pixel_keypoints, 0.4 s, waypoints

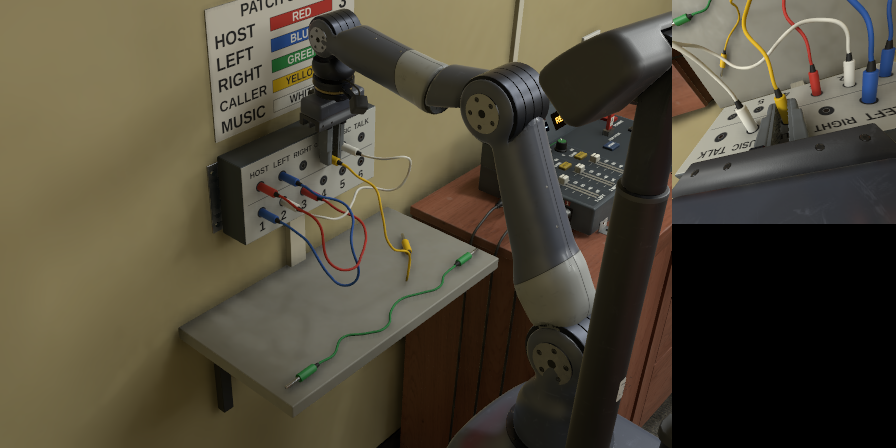R -9 -120 1514, -4 82 57, -69 39 -61, 13. Camera 953, 0 -85 -53

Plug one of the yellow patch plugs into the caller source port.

R496303501502388505482403498
